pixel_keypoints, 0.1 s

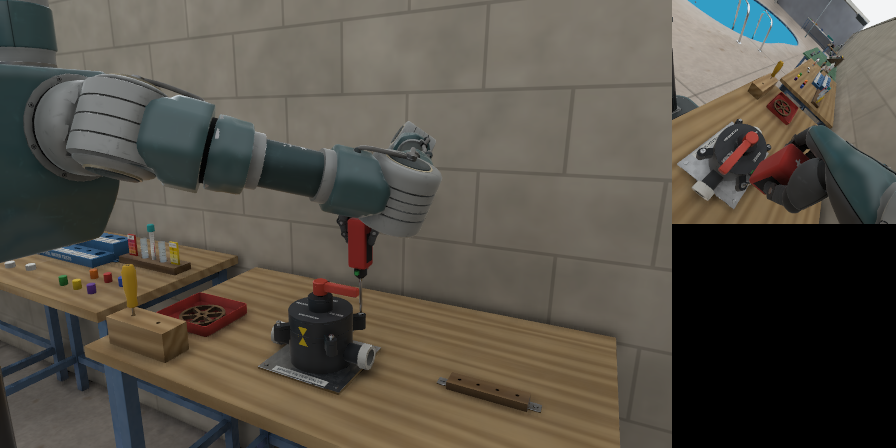R 53 28 984, 2 97 24, -92 -8 39, 36, tips 23 21 125, 19 73 126, 3 71 125, -13 65 122, -28 68 109. Base. Camera 538, -1 -97 -24

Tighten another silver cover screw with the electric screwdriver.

R523433499533518502514516496t497519495i501486497m501493498r501500500l500500500 B500500500
